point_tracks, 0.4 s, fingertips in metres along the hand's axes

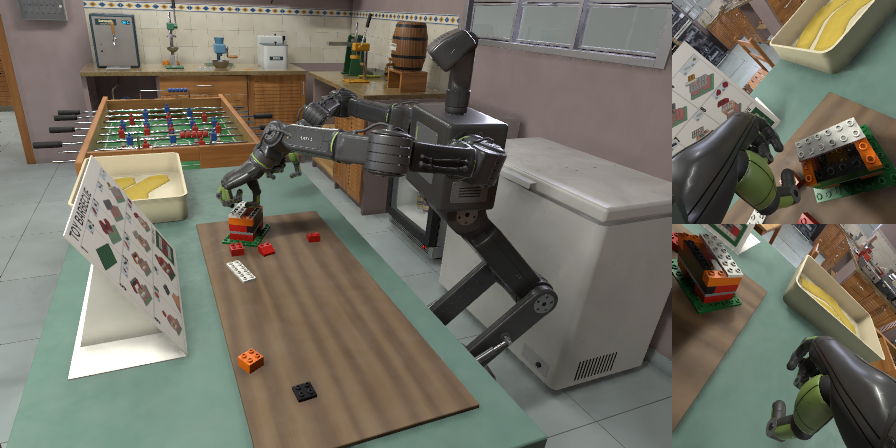R -167 -139 1470, -4 90 43, -96 8 -28, 27, tips 16 18 106, 17 76 108, 6 43 74, -10 40 66, -21 39 60. L -244 -37 1192, -5 91 42, 100 2 6, 14, tips 18 -26 106, 17 -67 107, 6 -44 71, -10 -41 61, -22 -39 55. Base. Camera 581, 4 -91 -42
0: (281.6, 141.2, 1.419)
1: (289.1, 178.3, 1.476)
2: (274.2, 179.1, 1.463)
3 thumb: (0.016, 0.018, 0.106)
4 index: (0.017, 0.076, 0.108)
5 middle: (0.006, 0.043, 0.074)
6 ring: (-0.010, 0.040, 0.066)
7 little: (-0.021, 0.039, 0.060)
10: (236.6, 163.2, 1.141)
11: (245.5, 208.7, 1.193)
12: (231.8, 208.4, 1.191)
13 thumb: (0.018, -0.026, 0.106)
14 index: (0.017, -0.067, 0.107)
15 middle: (0.006, -0.044, 0.071)
16 ring: (-0.010, -0.041, 0.061)
17 little: (-0.022, -0.039, 0.055)
base: (0.000, 0.000, 0.000)

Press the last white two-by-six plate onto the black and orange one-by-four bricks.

0: (281.5, 141.2, 1.418)
1: (289.1, 178.3, 1.476)
2: (274.2, 179.2, 1.463)
3 thumb: (0.016, 0.017, 0.106)
5 middle: (0.006, 0.044, 0.074)
10: (237.2, 188.5, 1.072)
11: (246.8, 234.5, 1.129)
12: (232.4, 236.5, 1.117)
15 middle: (0.006, -0.044, 0.074)
16 ring: (-0.010, -0.040, 0.066)
17 little: (-0.021, -0.039, 0.060)
